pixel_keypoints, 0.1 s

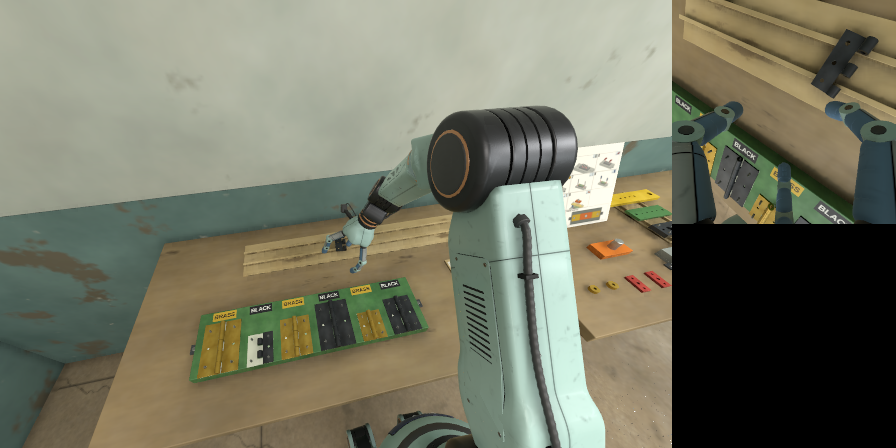R 21 94 756, -42 66 62, 90 25 35, 103, tips 0 -59 147, 52 30 146, -51 30 147. Base. Head -12 46. Camera 1538, 0 -70 -72

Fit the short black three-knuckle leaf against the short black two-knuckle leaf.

R520490563485517557518532556t500501500i500500500m500500500 B500500500 E500500
